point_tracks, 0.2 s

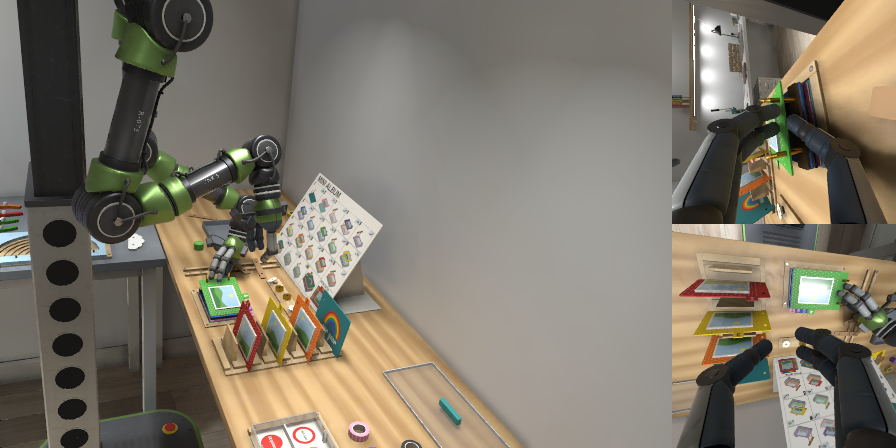R -176 63 1323, -21 78 59, -49 -60 63, 25, tips 0 -22 146, 12 20 147, -12 20 147. L -329 151 1562, -26 68 -69, -6 70 71, 5, tips 0 11 145, 12 -12 147, -12 -11 147. Base. Camera 1629, 12 -91 -39
0: (266.7, 209.0, 1.253)
1: (263.6, 255.9, 1.309)
2: (255.8, 243.8, 1.338)
3: (0.000, -0.022, 0.146)
4: (0.012, 0.020, 0.147)
5: (-0.012, 0.020, 0.147)
10: (232.6, 247.0, 1.644)
11: (216.4, 280.6, 1.571)
12: (215.5, 274.9, 1.553)
13: (0.000, 0.011, 0.145)
14: (0.012, -0.012, 0.147)
15: (-0.012, -0.011, 0.147)
base: (0.000, 0.000, 0.000)

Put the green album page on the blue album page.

0: (266.8, 208.9, 1.253)
1: (263.7, 255.9, 1.310)
2: (255.8, 243.7, 1.338)
4: (0.012, 0.021, 0.147)
5: (-0.012, 0.021, 0.147)
10: (233.0, 242.8, 1.653)
11: (217.2, 277.5, 1.586)
12: (216.1, 270.9, 1.563)
13: (0.000, 0.016, 0.146)
